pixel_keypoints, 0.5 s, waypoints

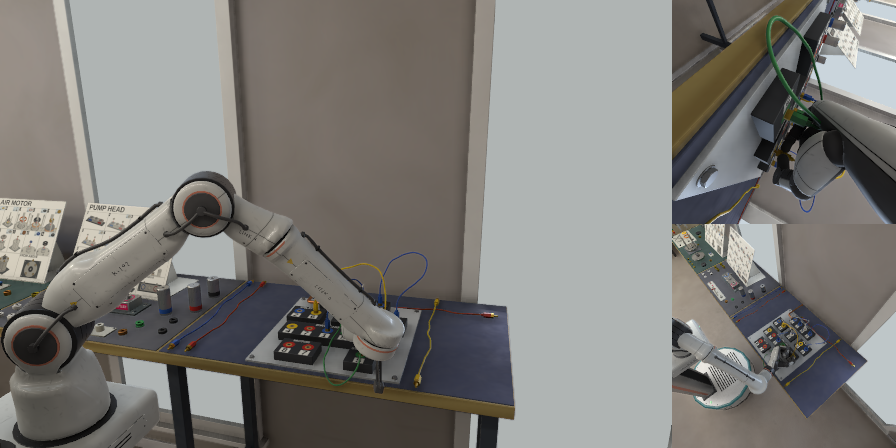R 124 268 1235, 59 15 80, -80 -6 60, 0, tips 24 52 155, 26 78 158, 9 64 90, -14 61 80, -31 59 72. Base. Camera 1477, -2 -97 -26

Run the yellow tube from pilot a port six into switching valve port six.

R522659501t502518490i504482489m500500499r500500500l500500500 B500500500
